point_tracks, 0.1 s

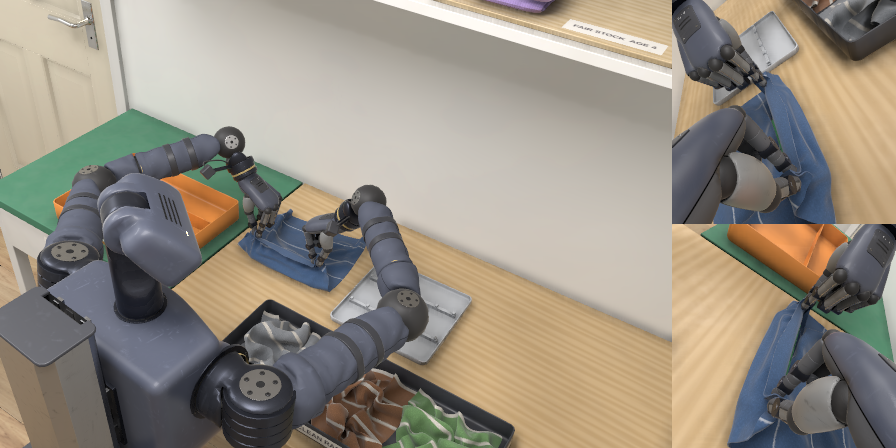R -45 80 1687, -10 82 56, -81 -39 43, 0, tips 15 37 125, 17 51 125, 6 45 62, -10 43 56, -22 42 51. L -182 18 1753, -10 83 55, -85 -36 38, 0, tips 15 -36 125, 17 -49 125, 6 -45 62, -10 -43 56, -22 -41 51. Camera 1183, 5 -78 -62
0: (320.0, 214.4, 1.620)
1: (318.6, 260.0, 1.683)
2: (311.6, 256.4, 1.691)
3: (0.015, 0.037, 0.125)
4: (0.017, 0.051, 0.125)
5: (0.006, 0.045, 0.062)
6: (-0.010, 0.043, 0.056)
7: (-0.022, 0.042, 0.051)
10: (260.1, 187.5, 1.687)
11: (254.5, 229.3, 1.757)
12: (261.4, 232.4, 1.749)
13: (0.015, -0.036, 0.125)
14: (0.017, -0.049, 0.125)
15: (0.006, -0.045, 0.062)
16: (-0.010, -0.043, 0.056)
17: (-0.022, -0.041, 0.051)

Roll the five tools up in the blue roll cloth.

0: (322.5, 213.7, 1.629)
1: (320.5, 259.6, 1.690)
2: (313.5, 255.9, 1.699)
3: (0.019, 0.072, 0.108)
4: (0.024, 0.017, 0.105)
5: (0.006, 0.044, 0.063)
7: (-0.021, 0.042, 0.051)
10: (262.8, 187.1, 1.696)
11: (256.6, 229.0, 1.765)
12: (263.5, 232.0, 1.757)
13: (0.020, -0.071, 0.108)
14: (0.024, -0.017, 0.106)
15: (0.006, -0.045, 0.063)
16: (-0.011, -0.042, 0.056)
17: (-0.021, -0.041, 0.051)
